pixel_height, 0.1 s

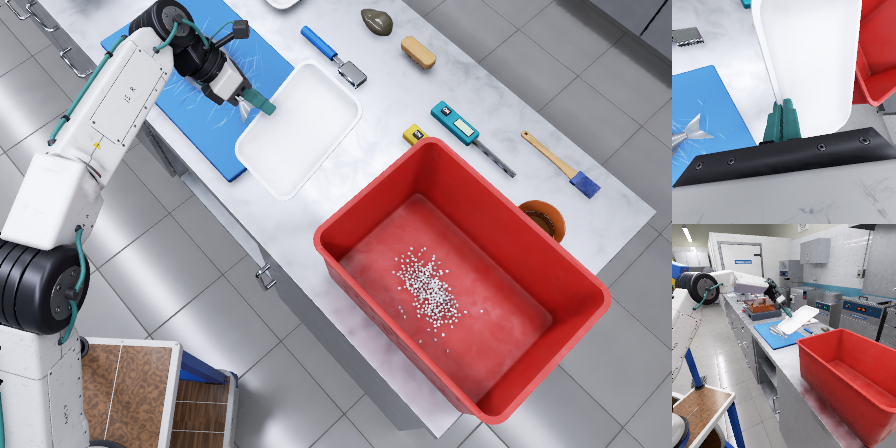R -128 885 568, 66 74 -14, 38 -49 -78, 1. Camera 1127, 0 93 36, 100 0 0

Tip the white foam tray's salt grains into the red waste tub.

R259127195489499513499
